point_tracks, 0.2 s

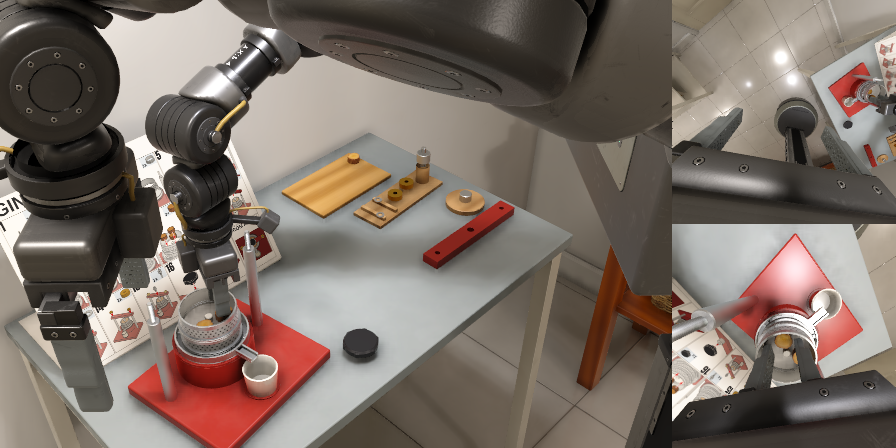R -172 110 1124, 2 79 61, 39 56 -73, 29. L -158 75 550, 3 79 61, 1 -61 79, 110. Base. Camera 909, -2 -79 -61
0: (208.2, 234.3, 1.051)
1: (213.4, 287.9, 1.142)
2: (222.7, 309.1, 1.106)
10: (75.7, 190.7, 0.477)
11: (134.2, 268.0, 0.602)
12: (90.8, 399.3, 0.499)
base: (0.000, 0.000, 0.000)

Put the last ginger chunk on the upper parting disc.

0: (205.4, 203.3, 1.027)
1: (211.1, 260.6, 1.118)
2: (220.5, 281.4, 1.082)
10: (76.5, 190.0, 0.477)
11: (134.7, 267.5, 0.602)
12: (91.4, 398.7, 0.499)
